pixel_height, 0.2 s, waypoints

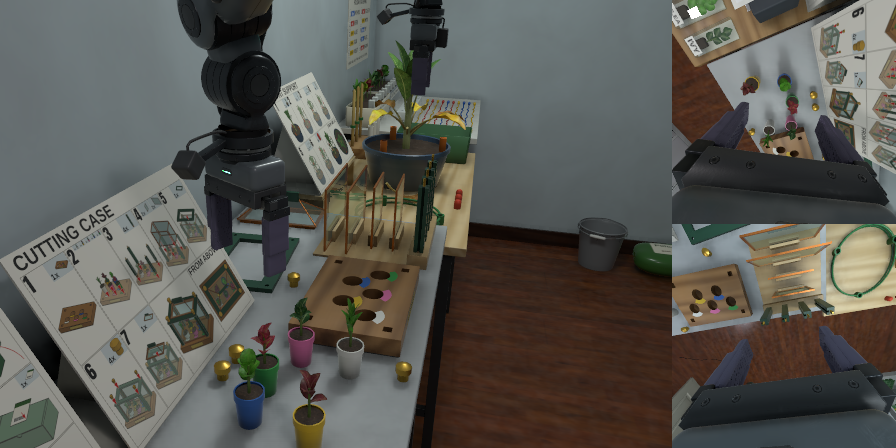R 183 196 1256, 0 100 0, 23 0 97, 94. L -102 312 668, 0 100 0, -72 0 69, 94. Base. Camera 571, 1 38 93, 100 -3 0

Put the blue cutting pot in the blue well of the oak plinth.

R420087369500500501500 L246254252501500501500 B500500500
